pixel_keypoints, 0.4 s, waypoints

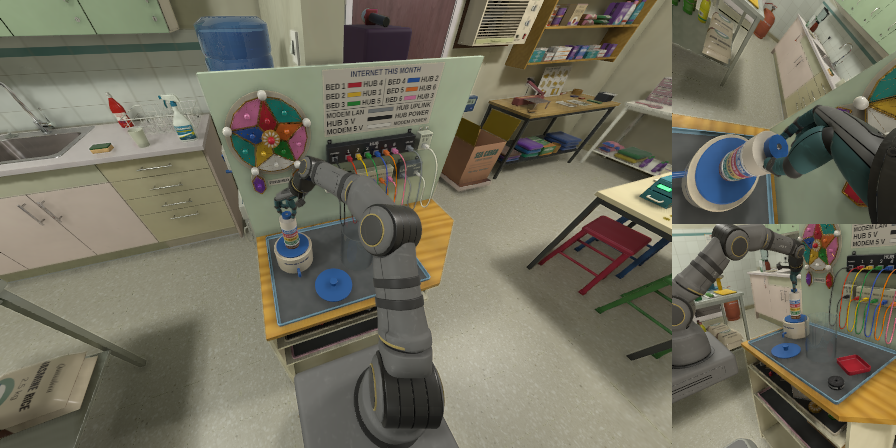R -167 -34 765, -1 72 70, -94 -25 24, 18, tips 14 18 105, 13 61 105, 5 36 61. Base. Head -18 44. Camera 766, 0 -72 -70

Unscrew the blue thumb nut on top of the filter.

R445436488450487478450473508t499494500i500506500m500500501 B500500500 E501500
